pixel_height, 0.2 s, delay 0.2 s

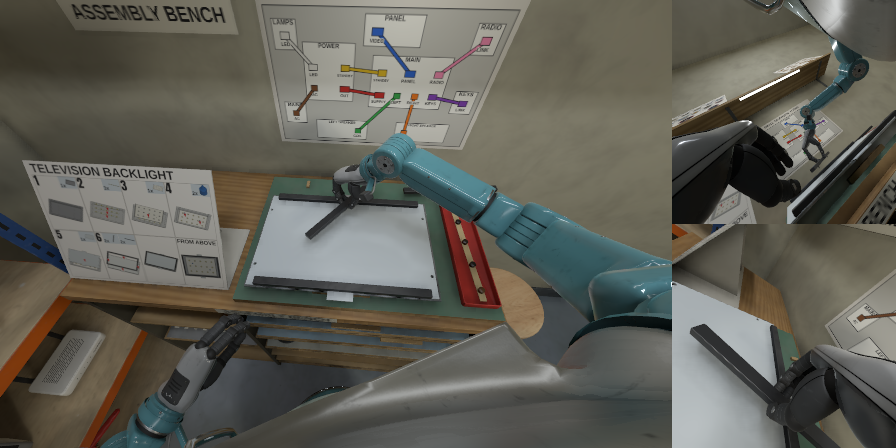R 28 509 476, 0 100 0, -74 0 67, 15, tips 16 31 124, 21 60 126, 4 61 125. L -179 501 134, 43 50 75, -25 87 -44, 18, tips 15 -31 124, 21 -64 125, 4 -63 125. Base. Head -20 52. Camera 613, 0 79 62, 100 0 0

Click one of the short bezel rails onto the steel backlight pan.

R309210104500467501485t501514496i499489496m500495498 L240331111500500500499t500500500i500500500m500500500 B500500500 E501500
